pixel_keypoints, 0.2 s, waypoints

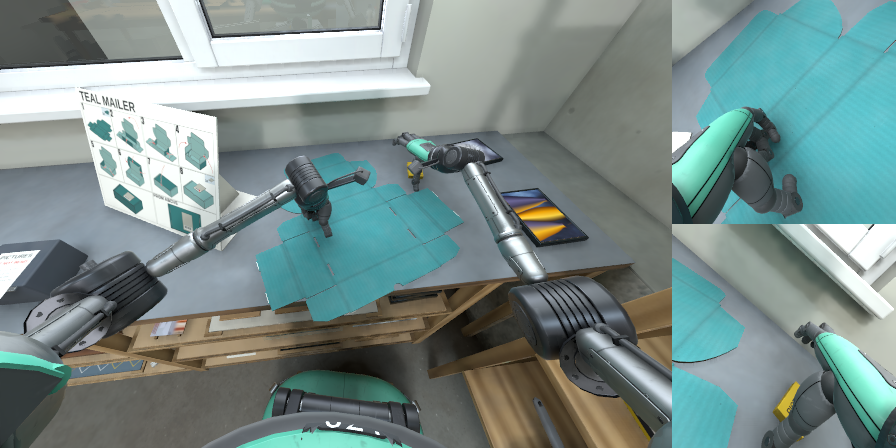R 213 -177 701, -12 30 95, -29 -92 25, 96, tips 15 -36 107, 21 130 107, 4 130 108, -13 131 105, -31 125 83. L -23 6 589, 16 76 63, 17 61 -78, 28, tips 16 -17 107, 16 -77 108, 6 -43 74, -10 -40 66, -22 -39 60. Base. Head 6 43. Camera 1253, -2 -62 -79

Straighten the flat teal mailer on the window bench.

R586382493576443494563394496t500500499i500501501r500500500 L481443503492513497489493507t500500500i499498501m500500500r500500500l500500500 B500500500 E500500
